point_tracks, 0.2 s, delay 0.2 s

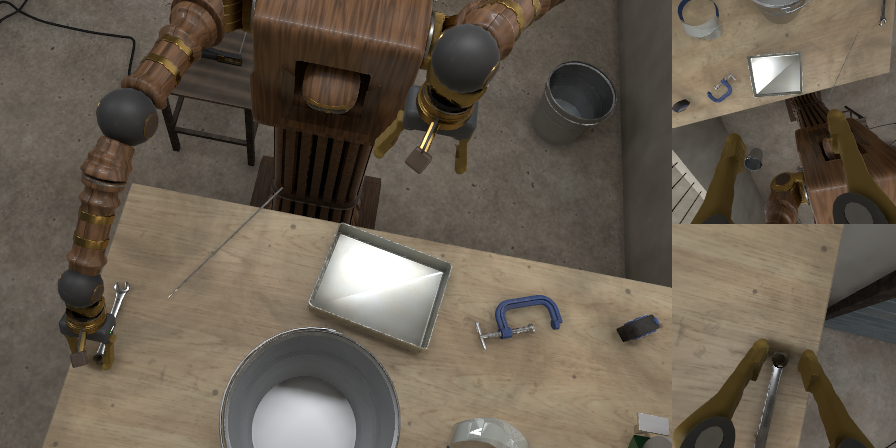R -468 257 1175, -16 72 67, -98 -21 -1, 38. L 119 -98 850, -10 39 92, -98 -19 -3, 100. Camera 1253, 10 -39 -92
0: (85.9, 317.9, 1.094)
1: (107.7, 359.3, 1.175)
2: (77.9, 353.1, 1.175)
10: (442.7, 104.5, 0.740)
11: (378.2, 144.9, 0.848)
12: (462.2, 161.4, 0.851)

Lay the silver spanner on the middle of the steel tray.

0: (87.6, 319.6, 1.103)
1: (109.0, 360.7, 1.184)
2: (79.5, 354.5, 1.184)
10: (442.8, 104.4, 0.740)
11: (378.3, 144.9, 0.848)
12: (462.3, 161.4, 0.851)
